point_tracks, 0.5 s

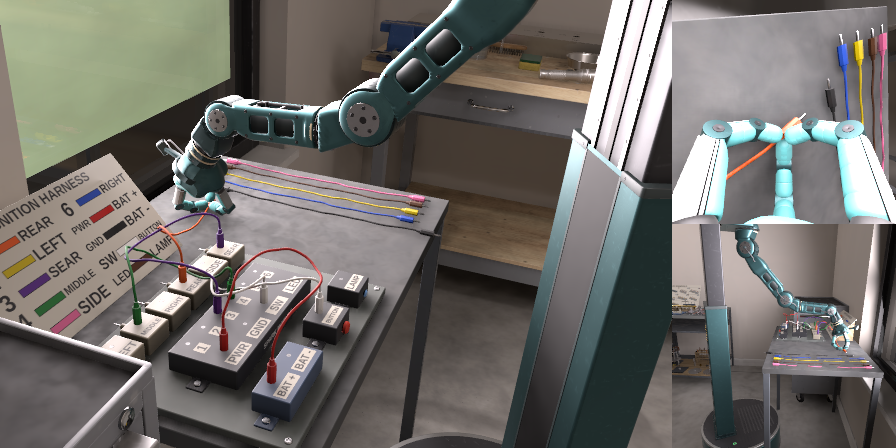R -248 -36 1327, 0 53 85, 91 -35 22, 5, tips 0 -11 136, 9 5 133, -10 6 136. Base. Camera 1397, 6 -89 -46
0: (199.0, 168.6, 1.225)
1: (203.1, 207.0, 1.324)
2: (215.3, 202.6, 1.330)
3: (0.000, -0.011, 0.136)
4: (0.009, 0.005, 0.133)
5: (-0.010, 0.006, 0.136)
base: (0.000, 0.000, 0.000)

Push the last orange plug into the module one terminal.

0: (198.1, 147.8, 1.206)
1: (203.5, 188.0, 1.306)
2: (213.5, 184.4, 1.311)
3: (0.000, -0.006, 0.132)
4: (0.004, 0.002, 0.131)
5: (-0.002, 0.001, 0.131)
